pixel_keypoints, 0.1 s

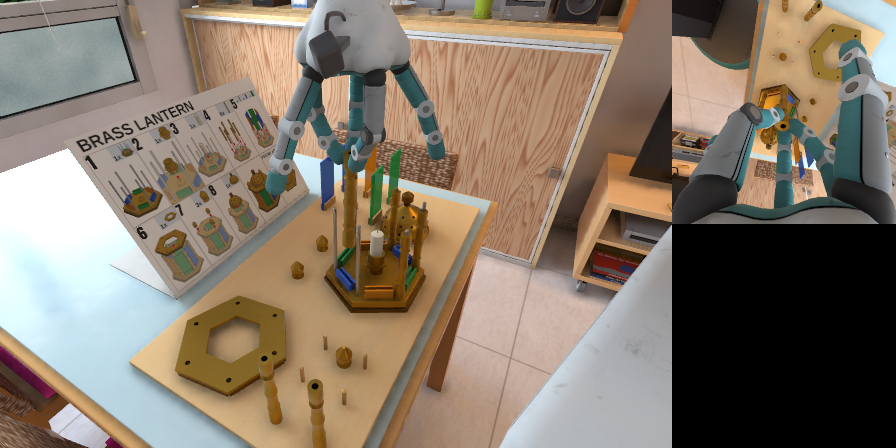R 16 -76 410, 1 82 57, -40 -52 75, 10, tips 0 -14 146, 91 -30 145, 7 10 146, -7 10 147, -90 -29 145. Camera 488, -1 -82 -58

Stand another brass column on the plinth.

R517196644519365635512357612t500516491i501500499m492489492r508486490l500500500
